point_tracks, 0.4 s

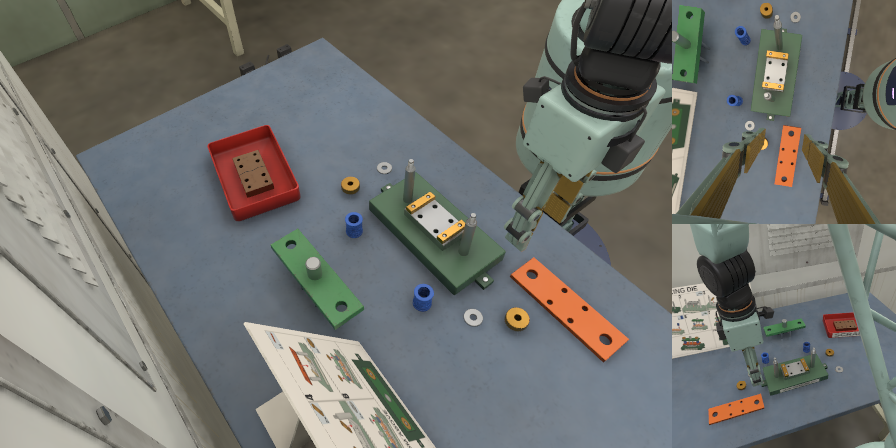R 302 -6 748, 4 58 82, 81 -50 32, 73. Base. Camera 790, -6 -58 -81
0: (565.7, 164.8, 0.650)
1: (516.6, 235.0, 0.733)
2: (559.3, 203.8, 0.763)
base: (0.000, 0.000, 0.000)

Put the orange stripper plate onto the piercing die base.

0: (618.0, 216.7, 0.649)
1: (564.8, 281.9, 0.732)
2: (606.4, 248.7, 0.761)
base: (0.000, 0.000, -0.001)
